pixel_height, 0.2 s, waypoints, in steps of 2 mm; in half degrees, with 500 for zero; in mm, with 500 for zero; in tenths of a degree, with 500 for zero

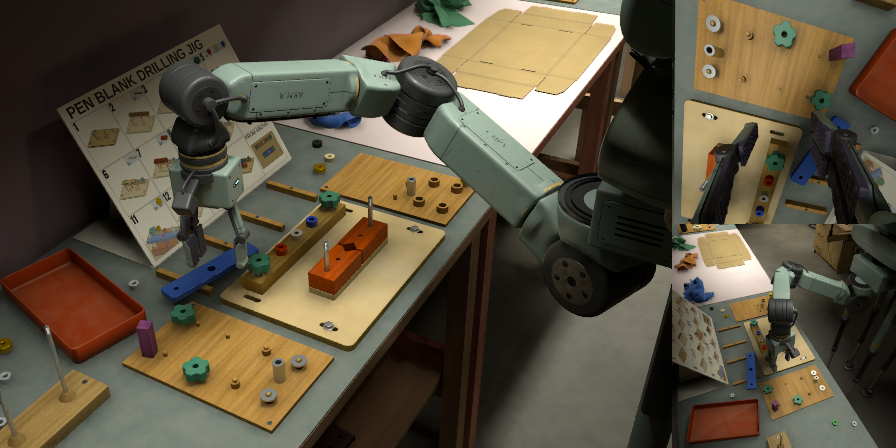R -188 676 940, 1 100 0, -96 1 28, 57. Base. Camera 1668, -2 56 83, 100 3 0

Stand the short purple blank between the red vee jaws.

R180267493500491501500
